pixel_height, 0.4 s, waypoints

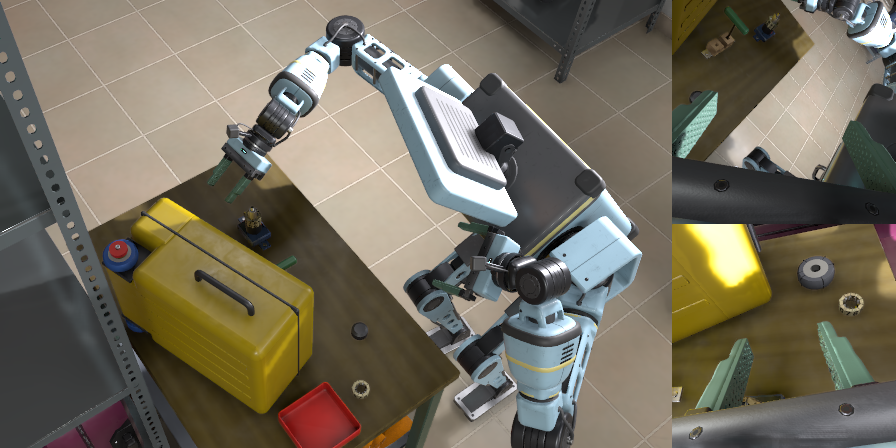R -213 1486 1146, -60 58 -55, -68 0 74, 57. L 267 1254 821, -60 55 58, 40 -42 81, 110. Base. Camera 1630, 3 82 58, 100 -4 0

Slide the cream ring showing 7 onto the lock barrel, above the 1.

R172208043496524505500 L452255376 B500500500
